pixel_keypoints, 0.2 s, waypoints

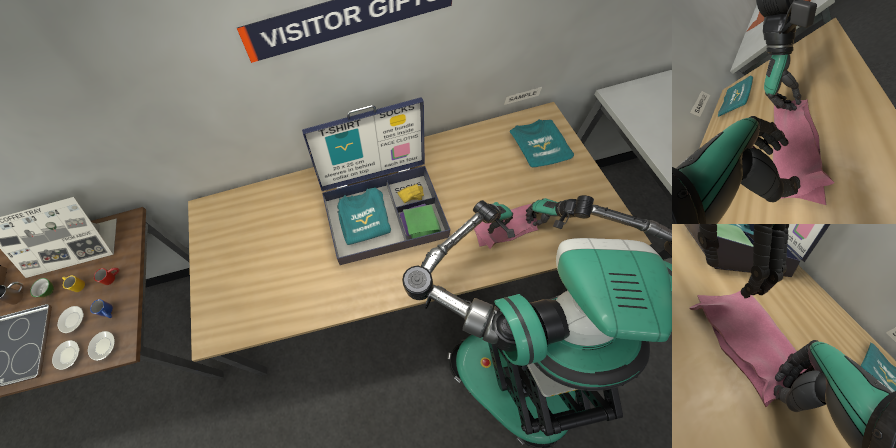R 779 -9 1523, 6 54 84, -66 -61 44, 4, tips 15 37 124, 22 57 125, 4 56 125, -13 57 121, -28 59 109. L 612 9 1458, 11 49 86, -82 54 -20, 50, tips 15 -15 124, 21 -79 125, 4 -80 125, -12 -80 121, -28 -81 109. Base. Camera 2270, -16 -46 -87

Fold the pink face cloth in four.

R706469503698500501691491504t499499500i500500500m500501502r500500500l500500500 L669476499654506502667493498t500500500i500501500m500500500r500500500l500501500 B500500500
